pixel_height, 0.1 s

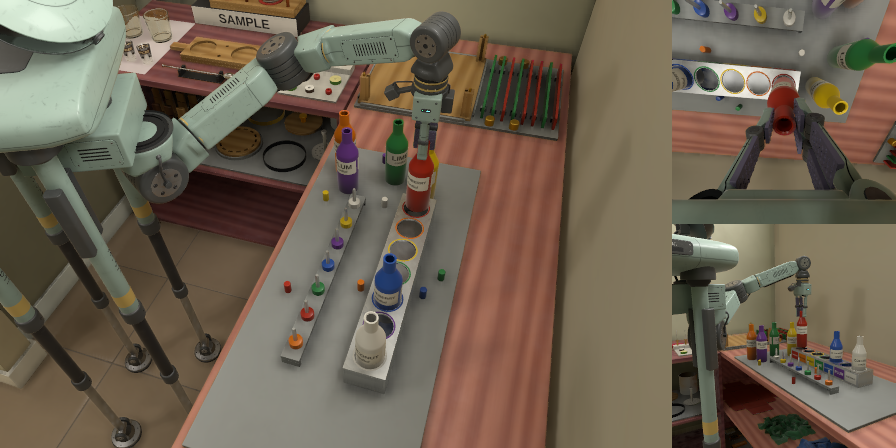R 158 727 867, 0 100 0, 23 0 97, 24. Base. Camera 981, -3 74 67, 100 4 0

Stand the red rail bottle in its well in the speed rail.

R422147252500500500476 B500500500
